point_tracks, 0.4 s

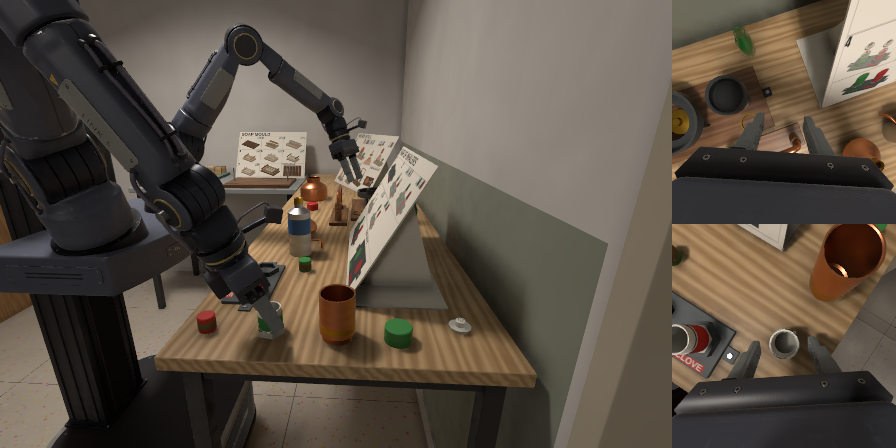R -115 144 535, 34 80 49, 54 26 -80, 65. L 62 -154 1070, 36 93 9, -48 26 -84, 53. Base. Camera 337, 0 -95 -30
0: (228.3, 255.8, 0.476)
1: (255.9, 299.6, 0.569)
2: (275.3, 324.1, 0.501)
10: (340.7, 141.0, 1.060)
11: (348.9, 177.5, 1.040)
12: (358.5, 174.3, 1.101)
base: (0.000, 0.000, 0.000)

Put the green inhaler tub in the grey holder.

0: (229.2, 258.6, 0.477)
1: (260.7, 307.1, 0.554)
2: (270.9, 320.1, 0.518)
10: (340.8, 141.0, 1.060)
11: (348.9, 177.6, 1.040)
12: (358.5, 174.4, 1.101)
